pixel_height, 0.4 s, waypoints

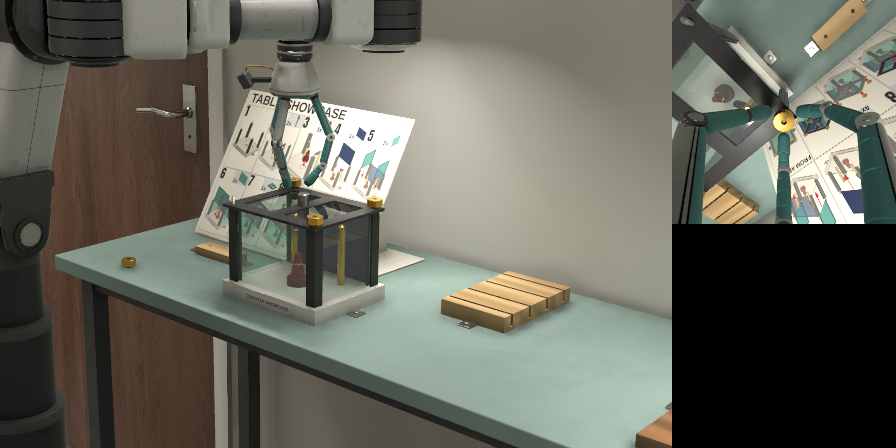R -65 466 1845, 0 100 0, 42 0 91, 33, tips 0 -23 199, 20 11 199, -20 11 200. Base. Camera 637, 0 28 96, 100 -1 0

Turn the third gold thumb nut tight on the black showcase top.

R293178172500508500488t500507500i495497501m507497500 B500500500
